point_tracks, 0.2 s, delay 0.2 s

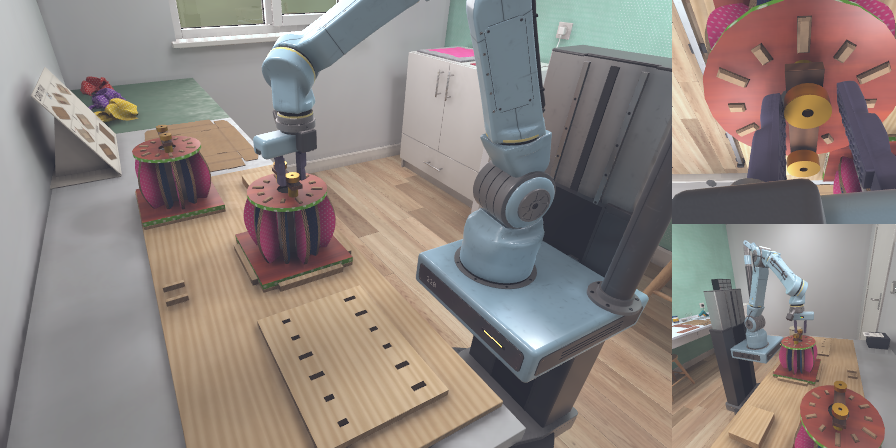R -71 -95 777, 0 85 53, -79 32 -51, 32. Base. Camera 540, 0 -85 -53
0: (294.1, 110.0, 0.713)
1: (308.7, 169.3, 0.790)
2: (285.9, 176.4, 0.763)
base: (0.000, 0.000, 0.000)

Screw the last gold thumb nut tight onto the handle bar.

0: (294.2, 110.4, 0.711)
1: (307.0, 171.5, 0.781)
2: (288.1, 175.4, 0.767)
